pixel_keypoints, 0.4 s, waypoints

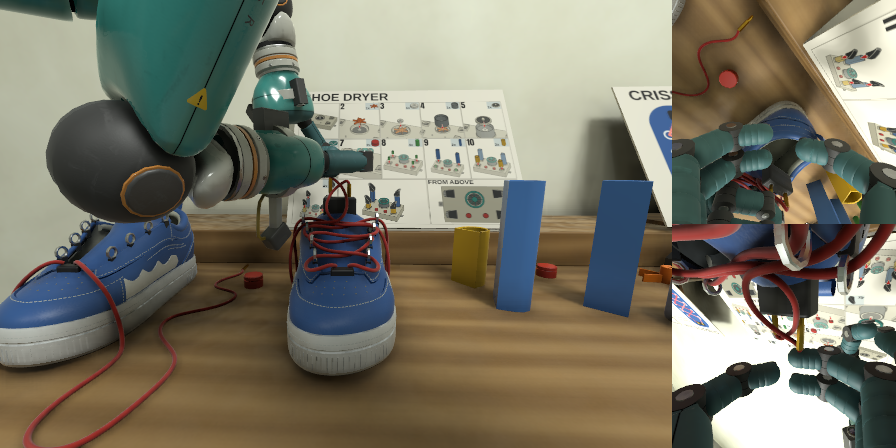R 10 -77 365, 58 -17 80, -82 -11 57, 6, tips 0 -12 129, 12 11 131, -12 11 130. L -52 -58 425, 17 96 20, 69 -26 68, 17, tips 0 18 130, 12 -17 131, -12 -17 131. Base. Head 0 10. Camera 159, 0 -98 -17

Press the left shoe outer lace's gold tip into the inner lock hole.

R433418507513415510499415503t500500500i500500500m500500500 L446311501474436505453444497t500500500i500500500m500500500 B500500500 E501500
